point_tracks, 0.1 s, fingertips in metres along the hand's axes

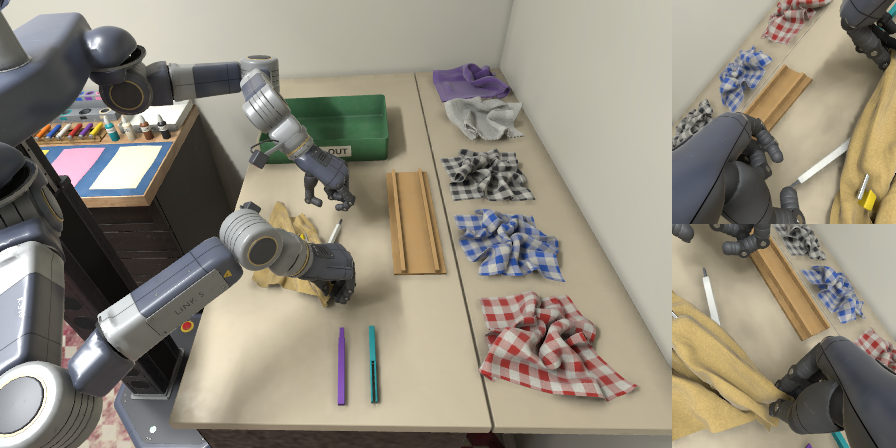R -11 115 755, 7 71 70, 87 -39 31, 0, tips 15 40 125, 22 51 126, 5 46 126, -13 47 122, -28 49 110. L -13 -32 868, 7 71 70, -93 -20 30, 16, tips 17 -25 106, 17 -68 108, 6 -43 74, -10 -40 66, -21 -39 60. Base. Camera 641, -7 -72 -70
0: (323.4, 241.5, 0.671)
1: (324.2, 288.9, 0.752)
2: (333.9, 284.2, 0.758)
3 thumb: (0.015, 0.040, 0.125)
4 index: (0.022, 0.051, 0.126)
5 middle: (0.005, 0.046, 0.126)
6 ring: (-0.013, 0.047, 0.122)
7 little: (-0.028, 0.049, 0.110)
10: (323.8, 160.6, 0.785)
11: (321.0, 206.0, 0.874)
12: (337.0, 209.2, 0.863)
13 thumb: (0.017, -0.025, 0.106)
14 index: (0.017, -0.068, 0.108)
15 middle: (0.006, -0.043, 0.074)
16 ring: (-0.010, -0.040, 0.066)
17 little: (-0.021, -0.039, 0.060)
base: (0.000, 0.000, 0.000)

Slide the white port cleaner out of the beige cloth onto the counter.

0: (323.5, 241.6, 0.671)
1: (324.3, 289.0, 0.752)
2: (333.9, 284.2, 0.758)
3 thumb: (0.021, 0.080, 0.102)
4 index: (0.018, 0.027, 0.114)
5 middle: (0.006, 0.036, 0.119)
6 ring: (-0.013, 0.048, 0.122)
7 little: (-0.028, 0.050, 0.110)
10: (324.6, 163.2, 0.783)
11: (321.7, 208.5, 0.872)
12: (337.5, 211.5, 0.862)
13 thumb: (0.017, -0.023, 0.106)
14 index: (0.017, -0.066, 0.108)
15 middle: (0.006, -0.044, 0.074)
16 ring: (-0.010, -0.040, 0.065)
17 little: (-0.021, -0.039, 0.059)
